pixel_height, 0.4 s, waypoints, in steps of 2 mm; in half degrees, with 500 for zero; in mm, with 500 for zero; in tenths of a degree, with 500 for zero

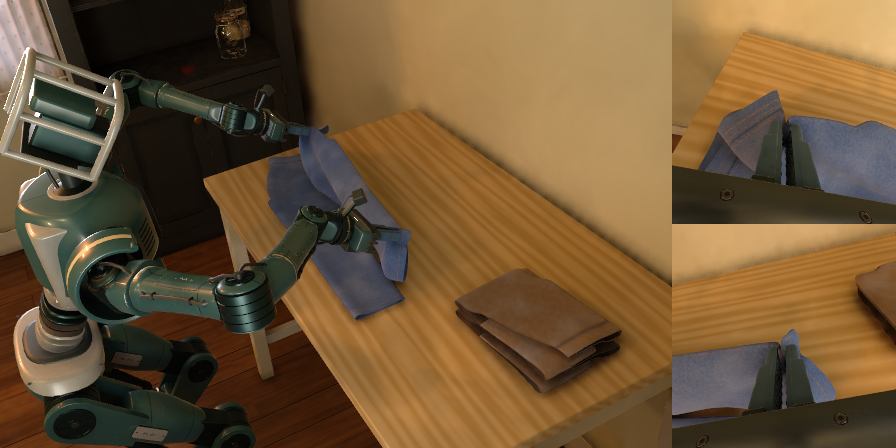R 28 913 1220, 79 47 38, 45 -2 -89, 6. L -177 910 1711, 80 47 37, 43 -2 -90, 6. Base. Camera 1834, -6 58 81, 99 10 0

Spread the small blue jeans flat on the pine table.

R386244450500500500501 L299136455500500501501 B500500500
